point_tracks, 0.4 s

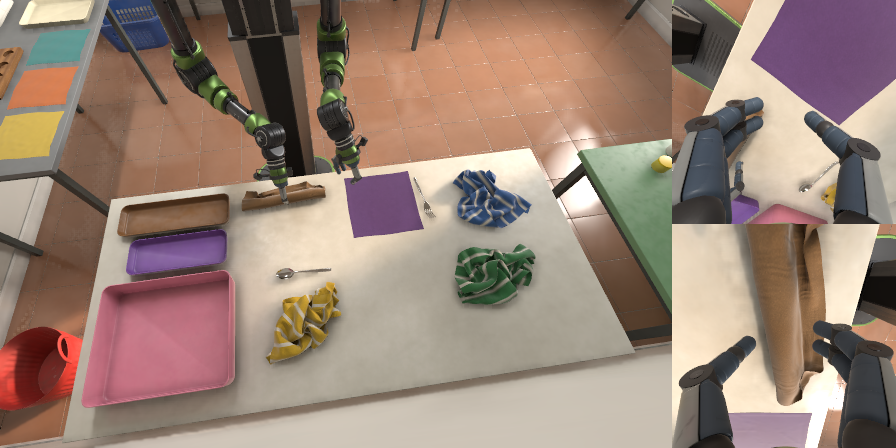R -192 -118 1179, 1 44 90, -21 -88 44, 63, tips 0 -41 145, 12 40 147, -12 40 147. L 38 -170 1104, 1 44 90, 62 70 -35, 45, tips 0 32 146, 12 -31 147, -12 -31 147. Base. Camera 1057, -1 -44 -90
0: (277.7, 172.1, 1.071)
1: (284.8, 200.6, 1.161)
2: (281.8, 181.9, 1.197)
3: (0.000, -0.041, 0.145)
4: (0.012, 0.040, 0.147)
5: (-0.012, 0.040, 0.147)
10: (346.7, 151.7, 0.996)
11: (352.1, 180.1, 1.092)
12: (340.2, 168.0, 1.115)
13: (0.000, 0.032, 0.146)
14: (0.012, -0.031, 0.147)
15: (-0.012, -0.031, 0.147)
base: (0.000, 0.000, 0.000)

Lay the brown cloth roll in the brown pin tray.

0: (278.1, 174.2, 1.078)
1: (285.3, 202.4, 1.167)
2: (282.2, 183.8, 1.204)
3: (0.000, -0.040, 0.145)
5: (-0.012, 0.039, 0.147)
10: (346.7, 151.7, 0.996)
11: (352.1, 180.1, 1.092)
12: (340.1, 167.9, 1.115)
13: (0.000, 0.031, 0.146)
